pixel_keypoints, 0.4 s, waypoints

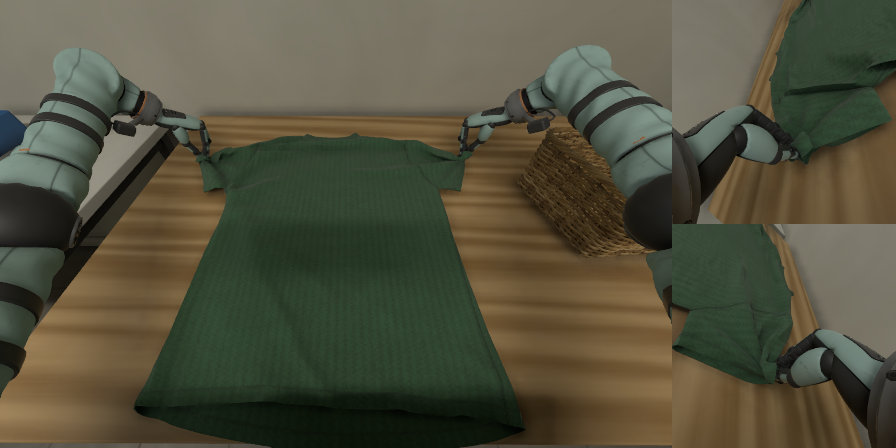R 318 -179 556, 0 62 78, -76 -51 41, 0, tips 11 36 104, 19 43 106, 4 36 104. L -324 -172 553, 1 62 78, -80 47 -37, 0, tips 14 -32 106, 18 -43 106, 3 -39 106. Base. Head 0 30. Camera 362, 0 -62 -78

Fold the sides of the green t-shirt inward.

R653316512631394510623389510t507534479i496476486m501491494 L339319506362396505371392505t505461477i497524486m502512492 B500500500 E500501
